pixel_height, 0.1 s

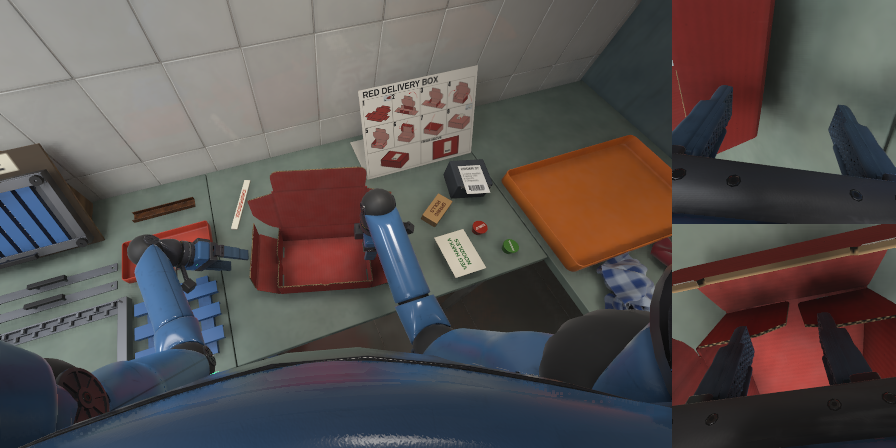R 94 801 378, 0 100 2, 6 2 -100, 59. L -286 809 335, 70 69 17, -69 72 -5, 88. Base. Head -5 61. Camera 888, 0 87 49, 100 0 0

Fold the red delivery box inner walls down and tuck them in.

R367246077498500500501 L248259073498501497488 B500500500
